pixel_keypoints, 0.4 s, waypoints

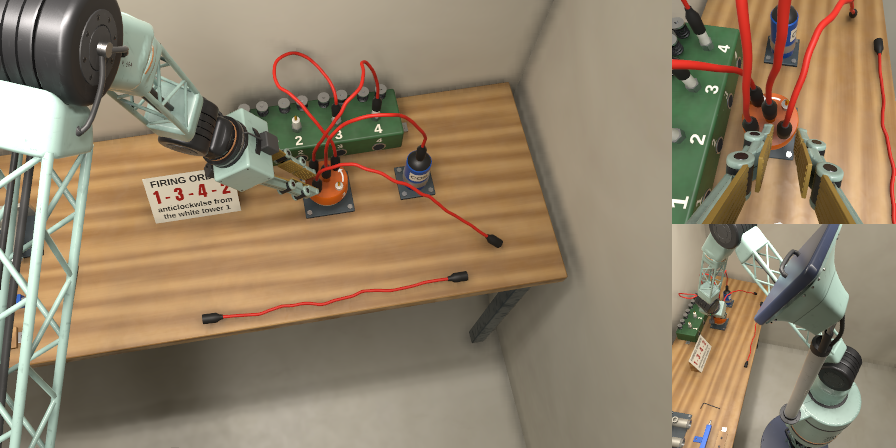R -64 -87 1435, 53 23 82, 15 92 -36, 30. Base. Camera 1438, 0 -37 -93

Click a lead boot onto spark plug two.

R431400454465408458470448456 B500500500
